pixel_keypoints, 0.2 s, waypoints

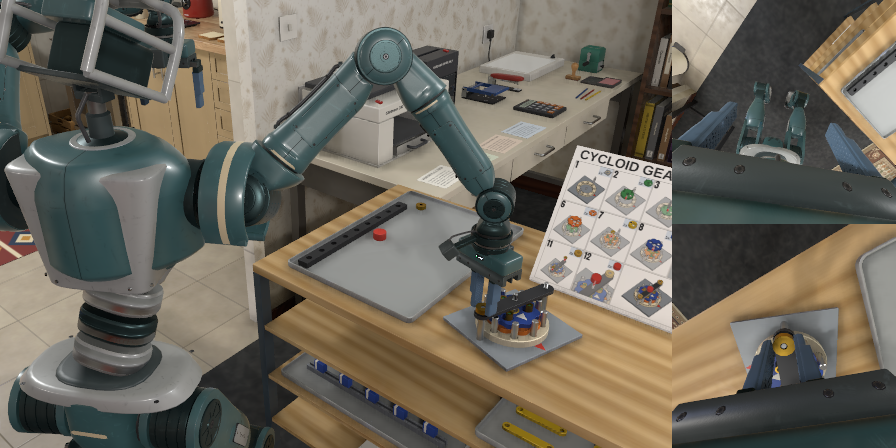R 267 145 1186, 1 88 47, -57 -38 73, 25. L -338 -255 1349, 1 88 47, 98 8 -17, 110. Base. Camera 780, -1 -88 -47

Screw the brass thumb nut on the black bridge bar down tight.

R652532499658630494634607504 L328226500 B500500500
